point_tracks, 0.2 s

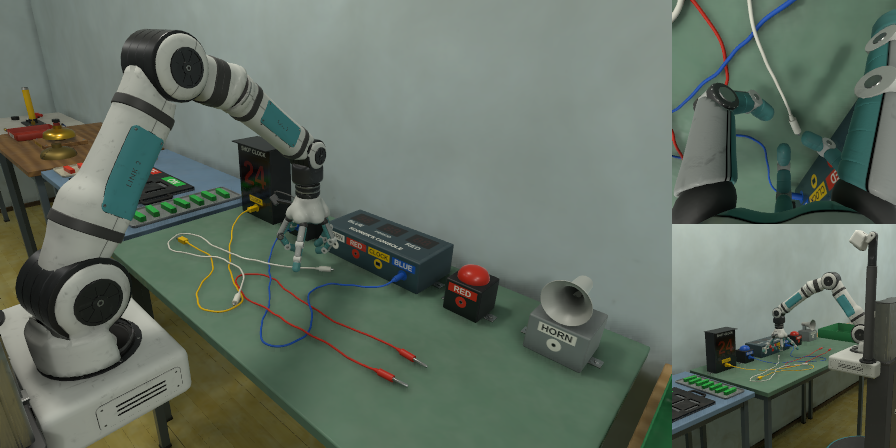R -70 66 1126, -2 91 41, 99 -4 13, 44, tips 0 -31 134, 113 -36 129, 17 24 132, -18 24 132, -112 -36 129. Base. Camera 582, 2 -91 -41
0: (306.9, 205.2, 1.077)
1: (294.5, 249.8, 1.121)
2: (319.9, 248.6, 1.130)
3: (0.000, -0.031, 0.134)
4: (0.113, -0.036, 0.129)
5: (0.017, 0.024, 0.132)
6: (-0.018, 0.024, 0.132)
7: (-0.112, -0.036, 0.129)
base: (0.000, 0.000, 0.000)

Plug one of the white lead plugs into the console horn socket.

0: (307.5, 205.2, 1.078)
1: (295.3, 249.6, 1.123)
2: (320.3, 248.7, 1.130)
3: (0.000, -0.030, 0.133)
4: (0.111, -0.036, 0.130)
5: (0.017, 0.023, 0.132)
6: (-0.017, 0.023, 0.132)
7: (-0.112, -0.036, 0.130)
